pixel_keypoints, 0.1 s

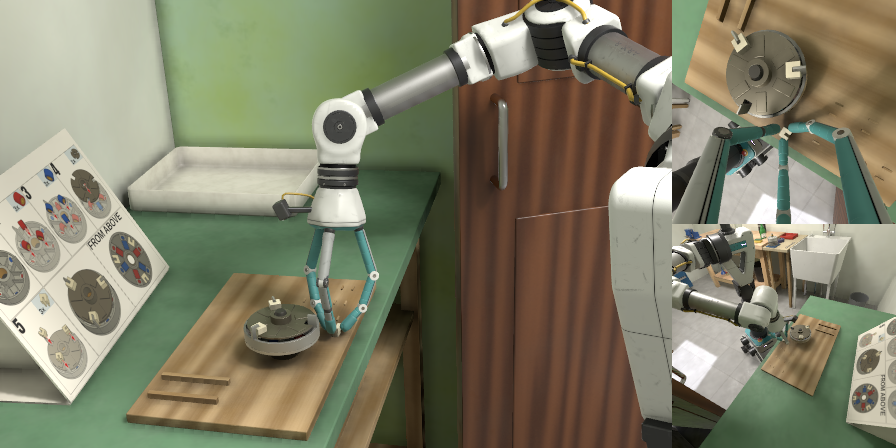R -2 147 1391, -2 99 14, 31 -13 94, 15, tips 0 -13 199, 13 7 199, -13 6 199. Base. Camera 722, -6 -92 -40

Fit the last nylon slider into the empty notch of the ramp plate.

R501510492493632499499628488t500500500i497499499m503499499 B500500500
